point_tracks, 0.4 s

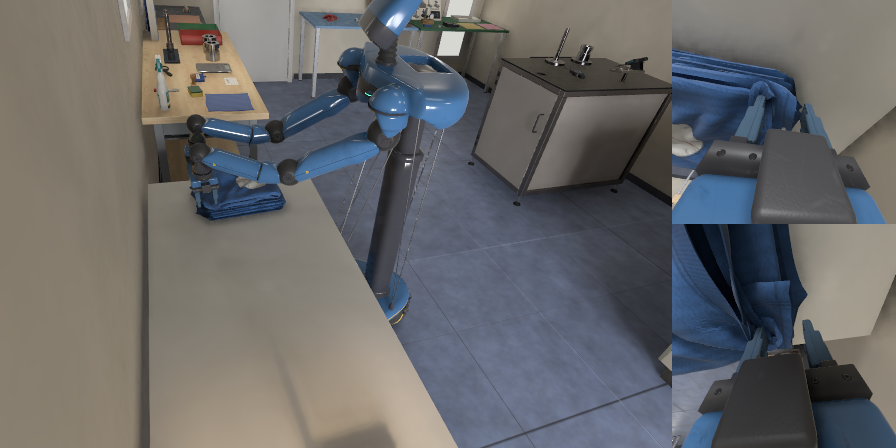R -588 -216 1816, -17 80 57, -90 12 -42, 51. L -502 -88 1662, -10 72 68, -91 21 -35, 52. Base. Camera 1061, 10 -79 -60
0: (196.0, 146.7, 1.747)
1: (205.2, 171.7, 1.831)
2: (187.8, 172.8, 1.801)
10: (202.5, 175.7, 1.580)
11: (196.6, 202.1, 1.650)
12: (215.4, 198.6, 1.675)
base: (0.000, 0.000, 0.000)

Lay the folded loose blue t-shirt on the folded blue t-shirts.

0: (192.6, 147.4, 1.743)
1: (202.0, 172.5, 1.827)
2: (184.5, 173.6, 1.797)
10: (199.3, 176.7, 1.576)
11: (193.1, 202.9, 1.646)
12: (212.0, 199.6, 1.671)
